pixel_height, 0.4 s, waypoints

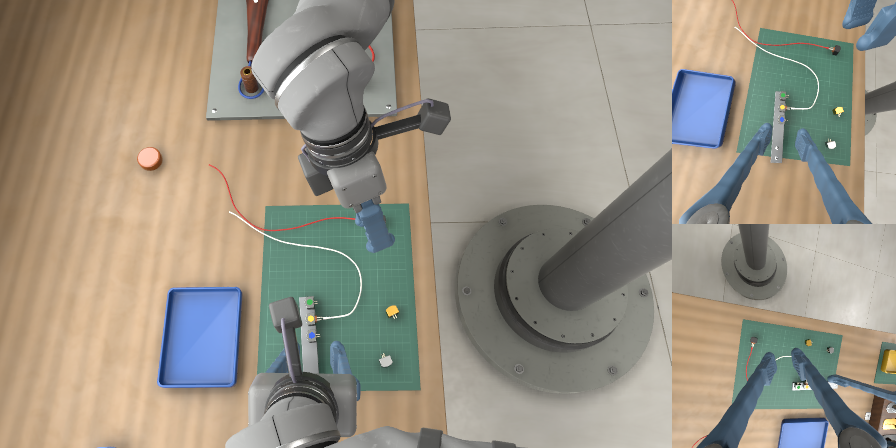R 25 585 232, 22 96 -17, 31 -24 -92, 24. L -48 647 87, 0 90 43, 100 1 -2, 38. Camera 696, -3 93 37, 100 3 0

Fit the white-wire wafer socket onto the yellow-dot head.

R373226111500500500500 L355345107501500500500
